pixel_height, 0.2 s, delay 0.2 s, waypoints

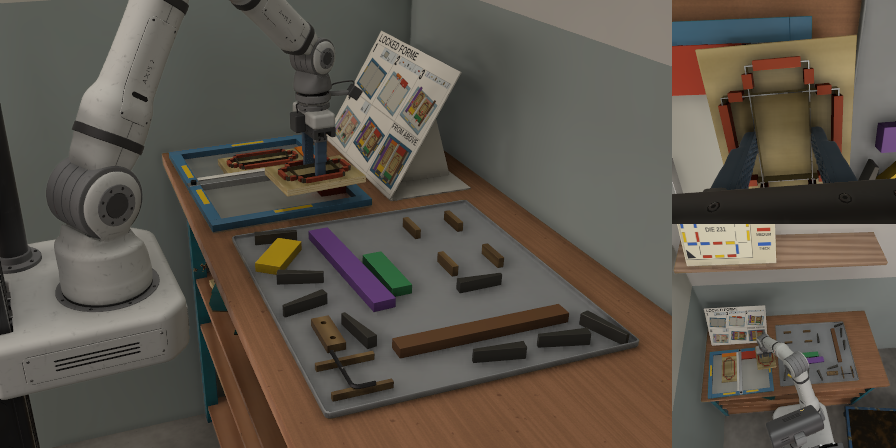R -48 595 1522, 0 100 -1, 41 -1 -91, 50. Base. Camera 692, 0 43 90, 100 1 0

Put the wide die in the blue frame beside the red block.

R275157088501502501492
